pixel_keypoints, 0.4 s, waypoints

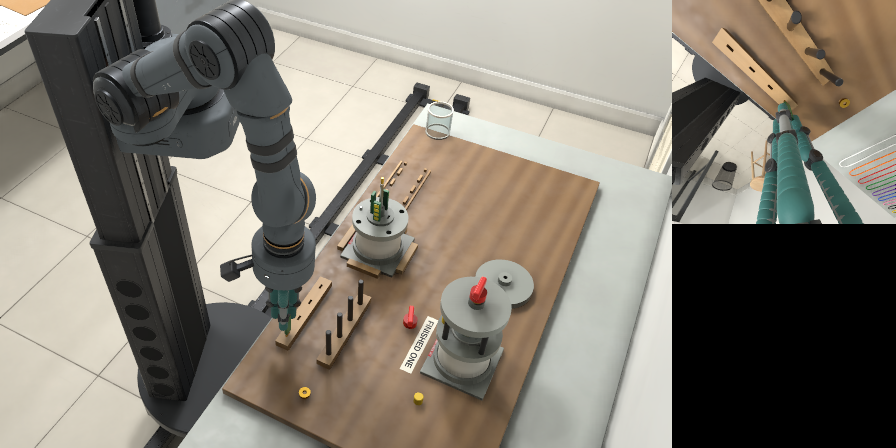R -93 162 1211, -6 67 74, 88 38 -28, 17. Base. Camera 1070, 0 -70 -72

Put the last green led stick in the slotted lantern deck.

R459534473451593477465609474 B500500500
